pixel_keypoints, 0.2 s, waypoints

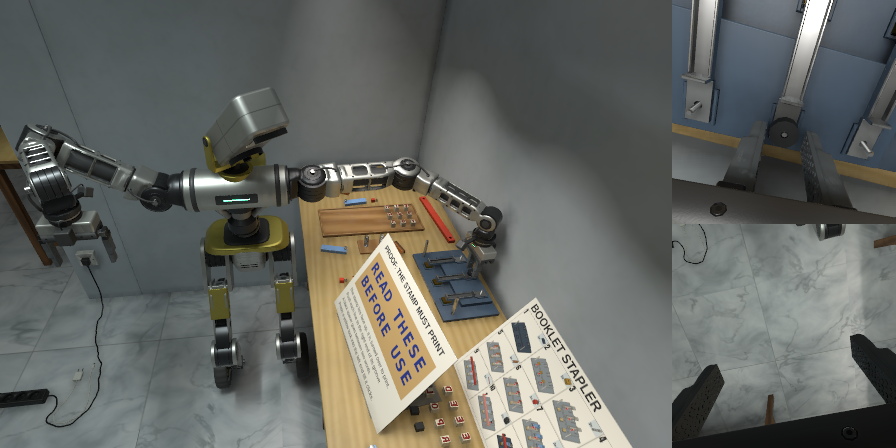R -586 81 962, -4 78 63, 99 -7 14, 110. L 450 148 1352, -3 78 62, -20 -62 76, 31. Base. Camera 1009, 4 -78 -63

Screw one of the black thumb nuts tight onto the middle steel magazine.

R232490500 L644526503628560500640575506 B500500500
